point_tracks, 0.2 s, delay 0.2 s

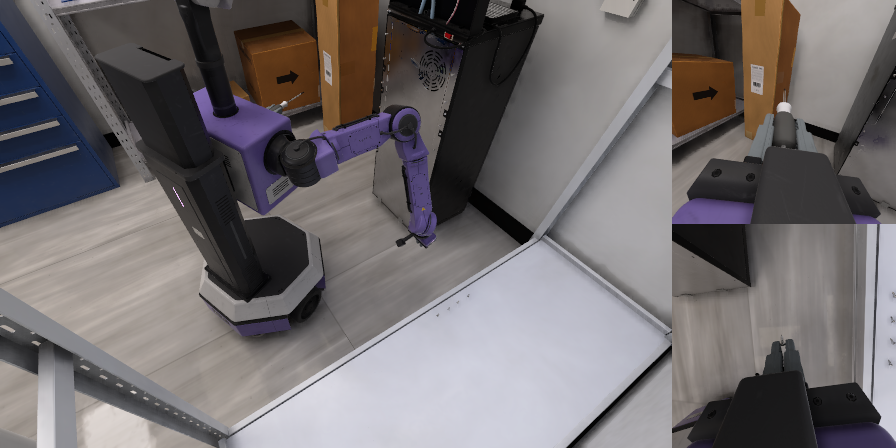R 329 68 1239, 22 35 91, 60 68 -41, 7. L -267 -512 1443, 60 -62 51, 80 47 -37, 29. Base. Camera 1312, -3 -65 -76
0: (421.0, 230.3, 1.130)
1: (418.0, 238.2, 1.245)
2: (423.0, 243.1, 1.233)
10: (256.0, 121.0, 1.382)
11: (279.5, 110.7, 1.434)
12: (271.4, 106.9, 1.452)
base: (0.000, 0.000, 0.000)

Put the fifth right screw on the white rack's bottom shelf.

0: (428.0, 259.4, 1.085)
1: (421.8, 270.6, 1.192)
2: (426.0, 274.3, 1.183)
10: (256.1, 121.0, 1.381)
11: (278.7, 110.2, 1.435)
12: (272.2, 107.2, 1.450)
